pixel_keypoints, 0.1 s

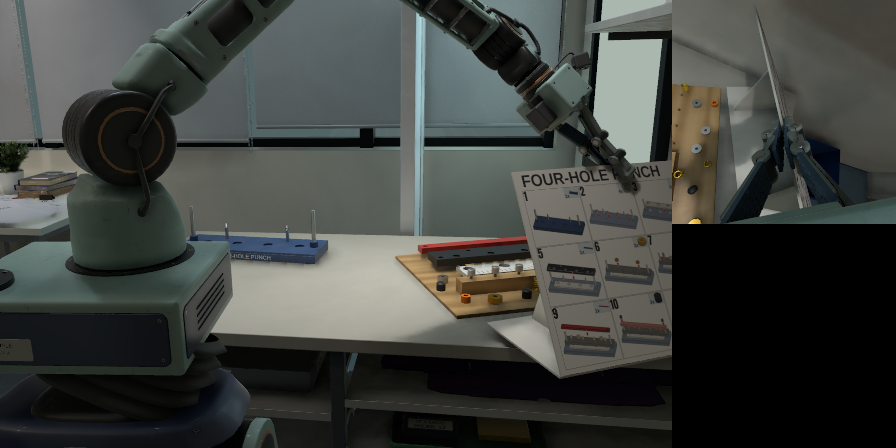R 451 -88 975, 68 73 -3, 26 -28 -92, 2. Base. Camera 439, -2 -97 -25

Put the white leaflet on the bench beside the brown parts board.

R729343502777427500785422504 B500500500
